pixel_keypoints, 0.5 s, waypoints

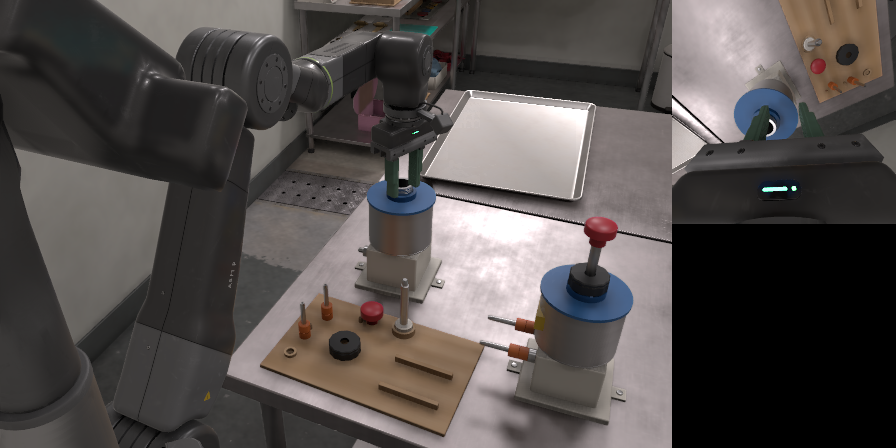R 117 -68 1089, 4 83 55, -76 38 -52, 42. Base. Camera 791, -4 -83 -55

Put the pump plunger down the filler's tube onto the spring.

R570437447580523447556539454 B500500500
